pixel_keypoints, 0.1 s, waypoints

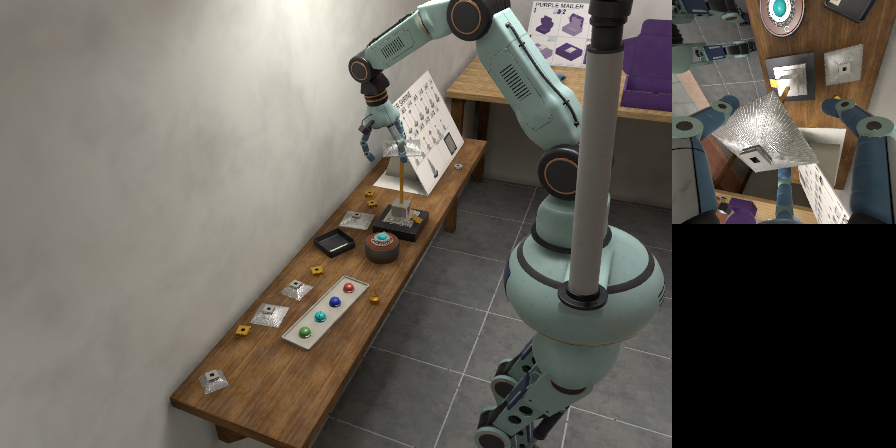R 152 -199 1610, 29 81 51, -42 -37 83, 106, tips 0 -64 146, 49 28 147, -55 33 146. Base. Camera 961, -5 -84 -54

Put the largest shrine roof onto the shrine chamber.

R543329507560398506549380502t500504500i498500500m505493501 B500499500
